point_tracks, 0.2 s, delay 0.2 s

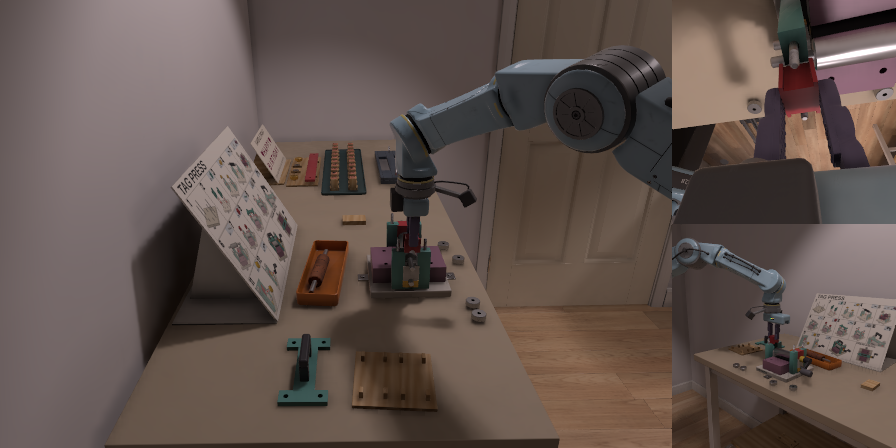R 142 26 919, 2 92 40, 1 -40 92, 24. Base. Camera 529, -3 -91 -41
0: (414.9, 174.8, 0.872)
1: (413.9, 242.5, 0.899)
2: (410.7, 232.4, 0.939)
base: (0.000, 0.000, 0.000)

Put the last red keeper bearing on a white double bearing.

0: (414.7, 180.3, 0.876)
1: (412.8, 244.6, 0.915)
2: (411.4, 239.9, 0.933)
